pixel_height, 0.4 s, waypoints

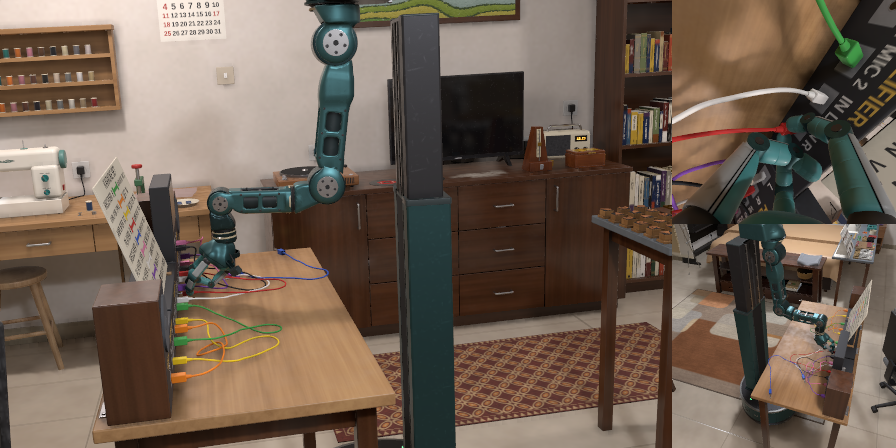R -392 590 1831, -62 78 -11, -77 -63 -13, 20, tips 0 29 105, 11 6 148, -12 7 149. Base. Camera 628, -1 23 97, 100 5 0

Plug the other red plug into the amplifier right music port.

R185291038500500500485t500500500i482490488m518490488 B500500500
